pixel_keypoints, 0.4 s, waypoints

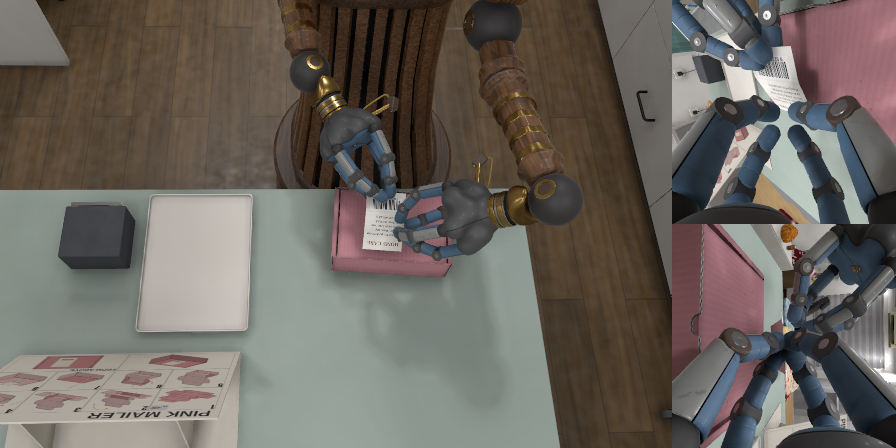R 93 -61 1177, 51 85 -12, -59 25 -76, 3, tips 0 -11 178, 10 0 180, 1 12 179, -10 1 179. L 132 7 1133, -74 16 65, 57 -36 74, 20, tips 0 20 179, 19 0 179, 0 -19 179, -20 0 179. Base. Camera 2040, 4 -40 -92

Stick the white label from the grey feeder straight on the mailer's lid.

R518375502553451500547453504t500511493i485499491m499485491r515500491 L623493498572499499559512495t500500500i500500500m500500500r500500500 B500500500
